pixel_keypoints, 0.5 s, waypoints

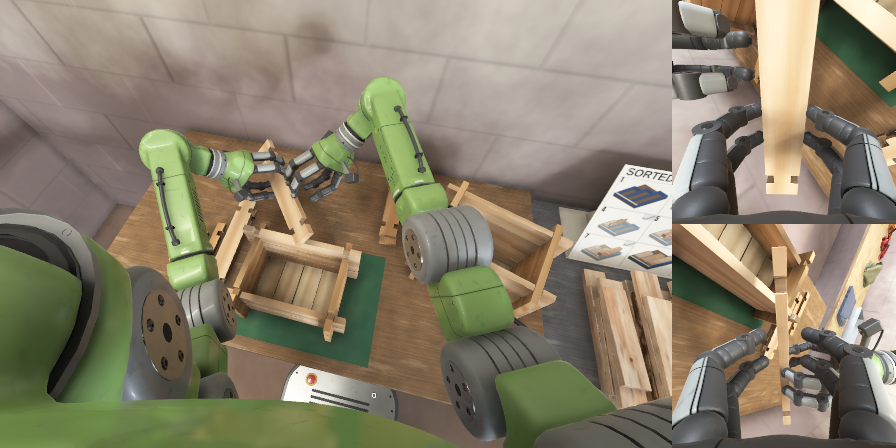R -77 -80 704, -65 59 48, -65 -11 -75, 38, tips 18 -27 147, 18 27 146, -18 27 146, -18 -27 147. L -145 -106 754, 65 11 75, -65 59 48, 44, tips 18 30 146, 18 -30 146, -18 -30 146, -18 30 146. Base. Head 13 60. Camera 828, 0 -49 -87

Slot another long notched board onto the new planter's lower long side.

R493403516467458510452453521t500505500i500495500m500496500r500505500 L396418500435445495447425505t500487497i500519495m500519495r500481495 B500500500
